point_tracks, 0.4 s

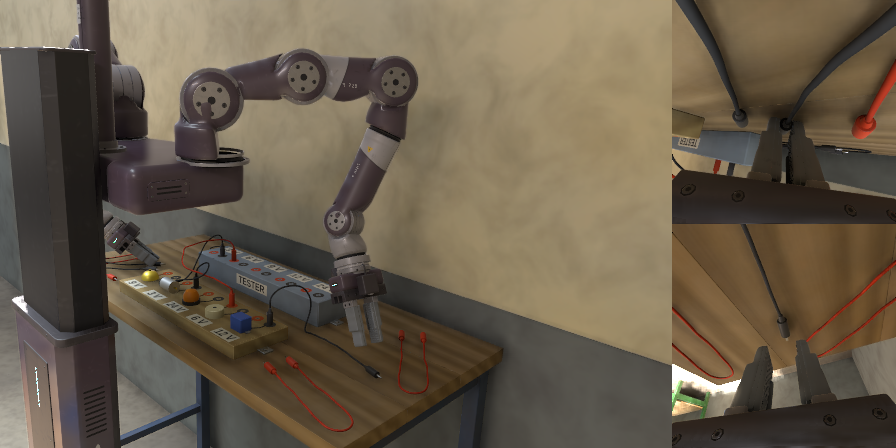R 59 212 1052, 20 97 -15, 84 -9 54, 27. L -515 101 1585, 74 63 22, -8 -25 97, 12. Base. Camera 1348, 5 -97 -25
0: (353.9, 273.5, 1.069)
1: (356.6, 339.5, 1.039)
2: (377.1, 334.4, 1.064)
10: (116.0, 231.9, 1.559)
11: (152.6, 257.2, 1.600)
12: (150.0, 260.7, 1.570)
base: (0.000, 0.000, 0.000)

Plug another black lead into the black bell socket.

0: (353.7, 273.1, 1.070)
1: (356.3, 338.9, 1.040)
2: (376.9, 333.9, 1.065)
10: (115.3, 219.7, 1.552)
11: (151.6, 246.0, 1.588)
12: (150.0, 247.9, 1.568)
